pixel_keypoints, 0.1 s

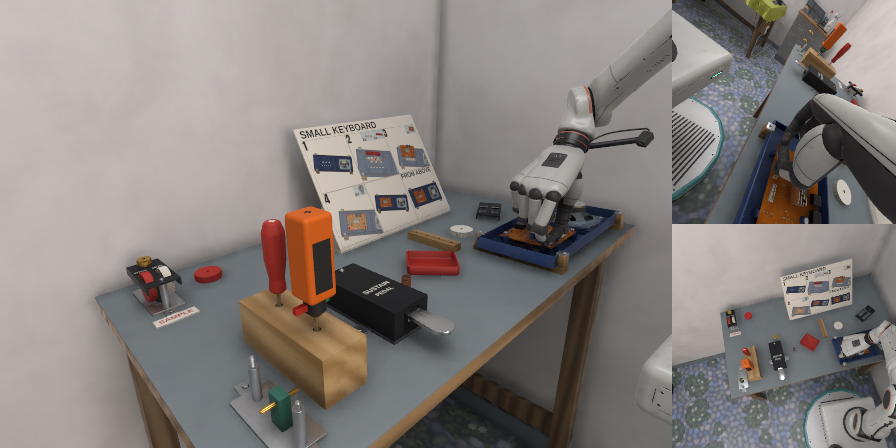R 430 39 823, 4 95 32, -80 22 -55, 0, tips 24 54 155, 26 77 157, 10 64 88, -15 61 79, -31 59 72. Camera 364, -4 -94 -33

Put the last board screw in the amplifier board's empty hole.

R718442501t501506497i501495497m500500500r501501500l501500500
